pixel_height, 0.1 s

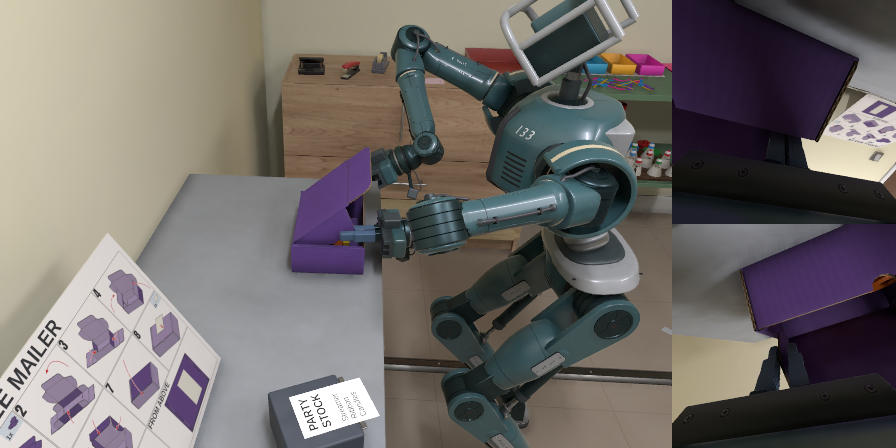R 39 638 1182, -88 48 4, -9 -8 -99, 12. L 29 647 976, -100 1 -6, 6 10 -99, 2. Base. Camera 739, 1 54 84, 100 -1 0

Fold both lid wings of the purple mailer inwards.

R347183101499500499512 L344233093500499500498 B500500500
